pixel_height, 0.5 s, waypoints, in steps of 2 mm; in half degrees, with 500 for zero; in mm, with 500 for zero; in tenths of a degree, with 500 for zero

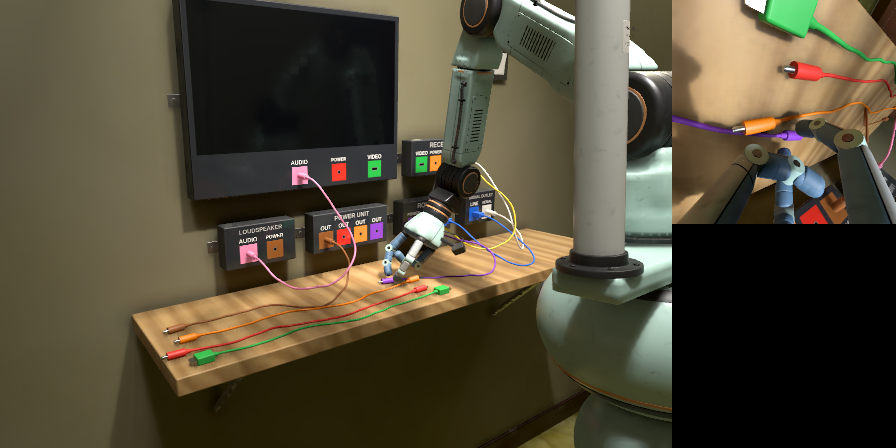R 132 353 1055, -54 82 -20, -77 -58 -28, 34, tips 0 28 102, 20 11 147, -20 12 147. Base. Camera 1171, 0 22 98, 100 1 0

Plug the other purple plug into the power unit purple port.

R397279403500501500499t500500500i500500500m500500500 B500500500
